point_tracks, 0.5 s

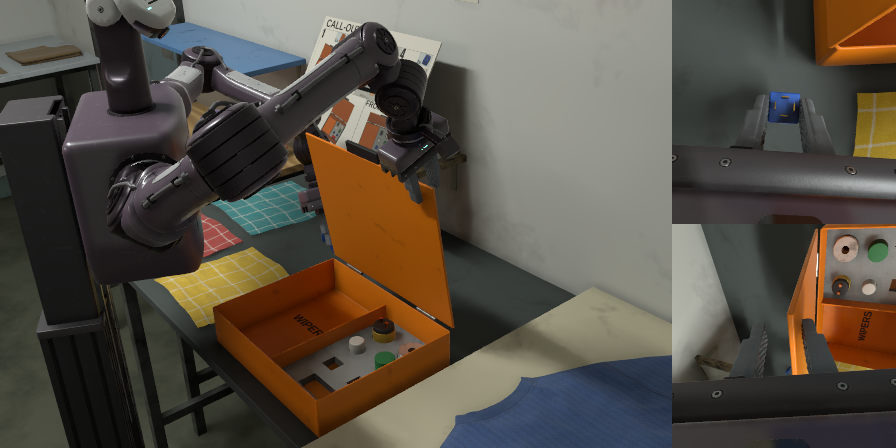R 145 -59 1217, 25 64 73, -72 62 -30, 32. L 3 31 1661, 26 96 5, -88 26 -40, 27. Base. Camera 1646, -6 -89 -45
0: (411.0, 133.2, 1.130)
1: (434.8, 177.1, 1.225)
2: (412.9, 196.4, 1.209)
10: (321.8, 185.0, 1.655)
11: (326.8, 239.9, 1.651)
12: (345.4, 234.2, 1.670)
base: (0.000, 0.000, 0.000)

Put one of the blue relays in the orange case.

0: (443.8, 120.8, 1.164)
1: (463.4, 165.9, 1.259)
2: (442.3, 183.9, 1.242)
10: (297.3, 174.9, 1.627)
11: (300.0, 230.7, 1.633)
12: (318.5, 225.8, 1.649)
